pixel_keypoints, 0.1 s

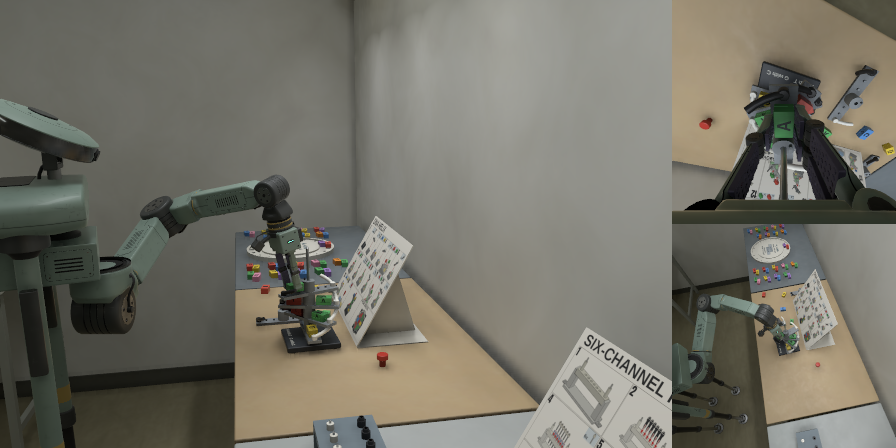R -109 148 1543, 20 93 30, -50 -17 85, 23. Base. Camera 1478, -2 -98 -20

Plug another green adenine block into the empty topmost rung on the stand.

R447522501459588507456585494
